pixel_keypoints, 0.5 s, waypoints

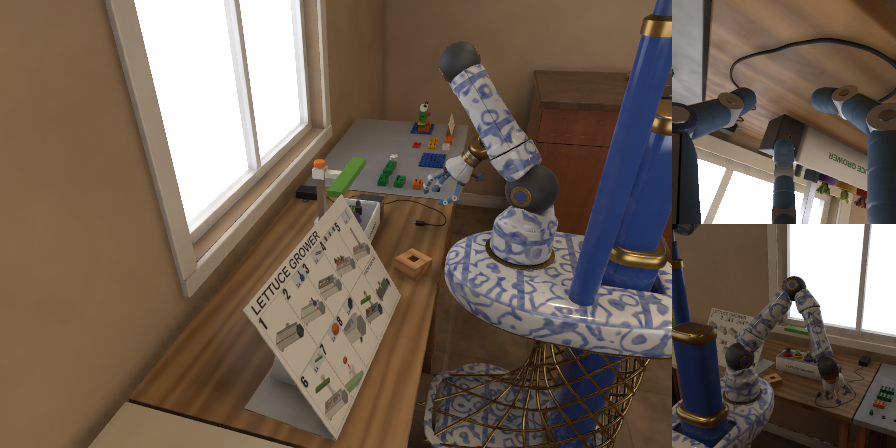R 315 -99 1473, -56 62 55, -25 51 -82, 50, tips 0 -33 147, 28 16 146, -28 16 146. Base. Camera 757, -4 -86 -52

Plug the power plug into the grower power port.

R623414499598444502596461497i500500500m500500500 B477582504
